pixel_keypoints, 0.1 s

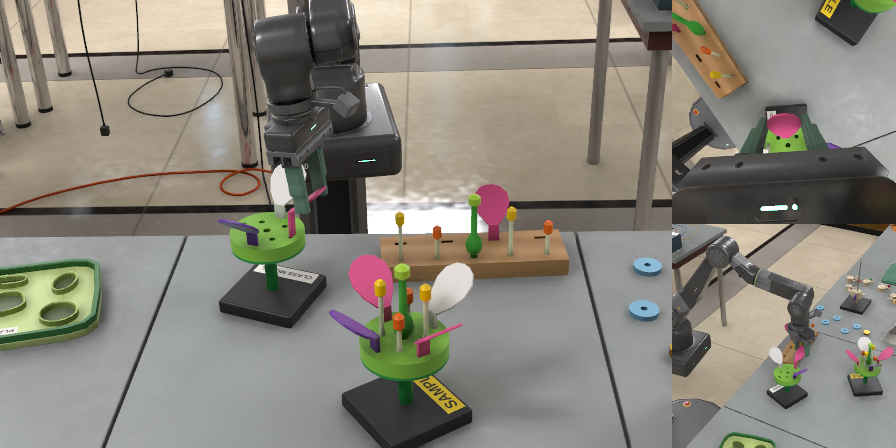R -36 -40 1444, 16 88 45, -43 48 -77, 47. Camera 878, -6 -87 -50

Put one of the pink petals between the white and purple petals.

R459343502483445501464475503
